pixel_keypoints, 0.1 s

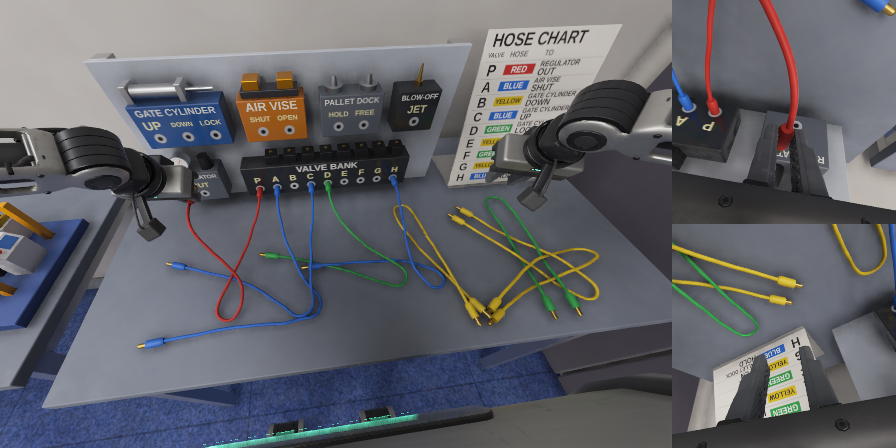R 327 -91 495, 11 15 98, -98 -17 14, 30. L -300 -56 517, -2 11 99, -100 4 -2, 13. Base. Head -7 52. Camera 512, 0 -62 -79

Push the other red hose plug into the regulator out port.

R706390500 L319445590350466569359466570 B500500500 E500499
